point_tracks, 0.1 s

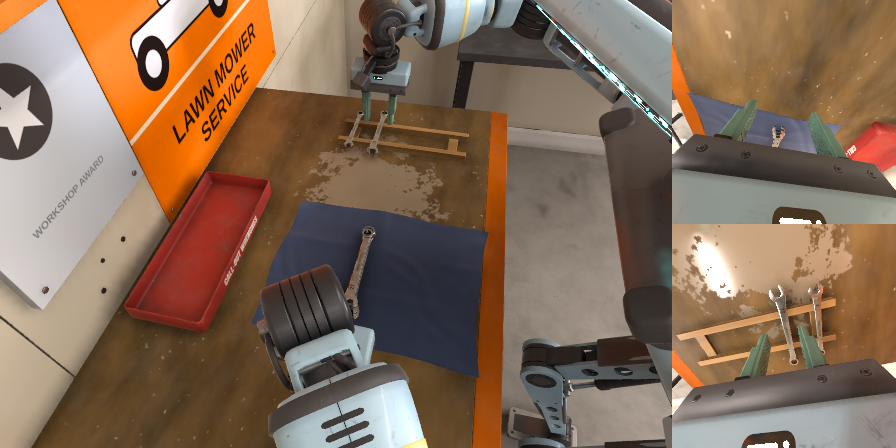R 91 -229 976, 4 65 76, -96 -18 20, 40. L -6 184 597, 10 50 86, -97 -17 20, 72. Base. Camera 1518, -5 -65 -76
0: (379.7, 64.0, 0.884)
1: (391.6, 117.2, 0.970)
2: (364.1, 113.6, 0.981)
10: (318.6, 337.9, 0.493)
11: (296.8, 356.1, 0.606)
12: (364.8, 372.2, 0.587)
base: (0.000, 0.000, 0.000)

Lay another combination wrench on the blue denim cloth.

0: (380.4, 59.1, 0.895)
1: (392.1, 112.0, 0.981)
2: (364.9, 108.5, 0.993)
10: (318.8, 338.0, 0.493)
11: (297.0, 356.2, 0.606)
12: (365.0, 372.3, 0.587)
